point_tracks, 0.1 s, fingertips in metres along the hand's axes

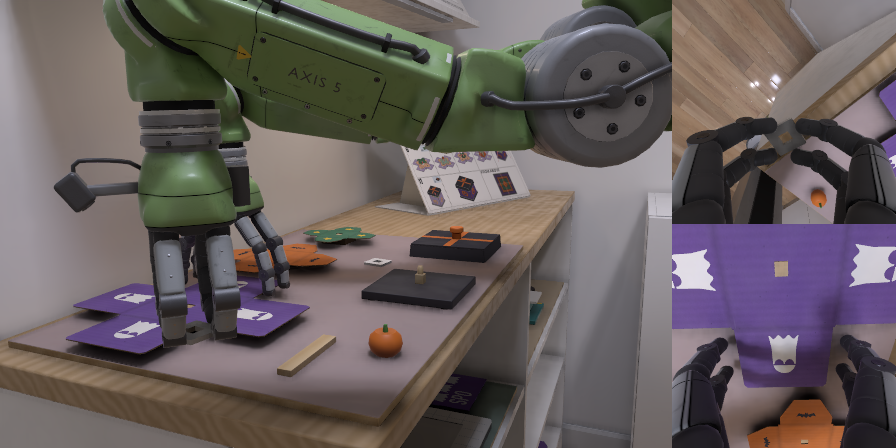R -143 74 861, 3 98 19, -90 -6 44, 126, tips 19 -71 147, 18 71 147, -18 71 147, -18 -71 147. L -112 90 500, 3 98 18, -33 -16 93, 17, tips 19 18 130, 18 -15 131, -18 -14 130, -18 15 131. Base. Camera 1124, -2 -98 -18
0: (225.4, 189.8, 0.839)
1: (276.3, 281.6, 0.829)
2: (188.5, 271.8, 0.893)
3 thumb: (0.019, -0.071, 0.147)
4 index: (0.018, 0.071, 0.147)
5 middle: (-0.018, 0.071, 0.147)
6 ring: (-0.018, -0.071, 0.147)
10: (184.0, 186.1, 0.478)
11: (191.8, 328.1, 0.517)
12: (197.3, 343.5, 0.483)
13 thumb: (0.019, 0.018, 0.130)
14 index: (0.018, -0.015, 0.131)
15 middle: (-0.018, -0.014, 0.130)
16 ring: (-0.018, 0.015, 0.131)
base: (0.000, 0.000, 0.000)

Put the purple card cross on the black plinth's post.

0: (226.1, 198.0, 0.840)
1: (276.5, 289.9, 0.831)
2: (188.8, 279.0, 0.894)
4 index: (0.018, 0.070, 0.147)
6 ring: (-0.018, -0.070, 0.147)
10: (184.0, 186.1, 0.478)
11: (192.9, 331.0, 0.510)
12: (196.2, 340.2, 0.490)
13 thumb: (0.018, 0.016, 0.129)
14 index: (0.018, -0.009, 0.128)
15 middle: (-0.018, -0.009, 0.128)
16 ring: (-0.018, 0.009, 0.127)
